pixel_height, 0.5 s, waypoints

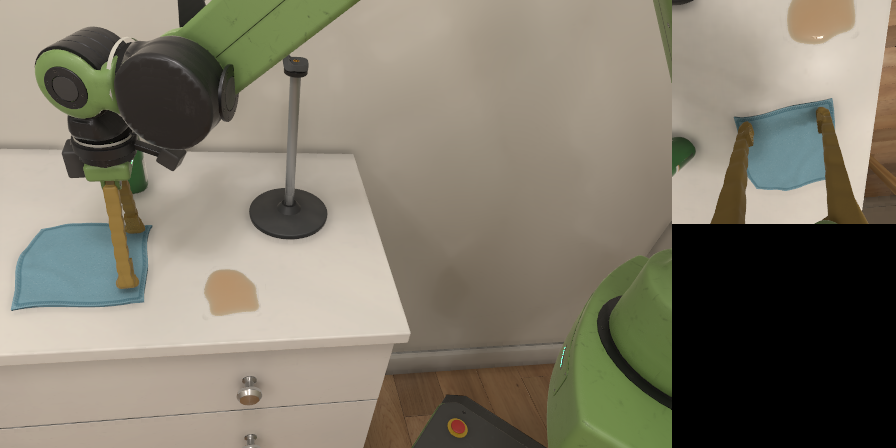R -237 471 483, 0 100 0, 23 0 -97, 96. Camera 491, 7 63 77, 99 -10 0

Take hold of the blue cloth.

R131255012
